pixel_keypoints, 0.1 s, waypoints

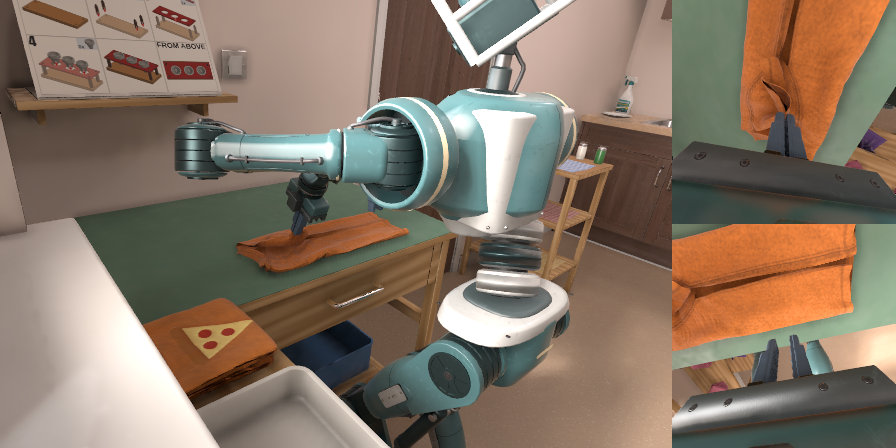R 105 -48 1155, -6 92 39, 78 -20 60, 17. L -96 11 1076, -31 72 62, 54 67 -51, 2. Base. Camera 516, 7 -92 -39

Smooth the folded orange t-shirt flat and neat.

R543406500533473500543470500 L475461498463518501460512497 B500500500
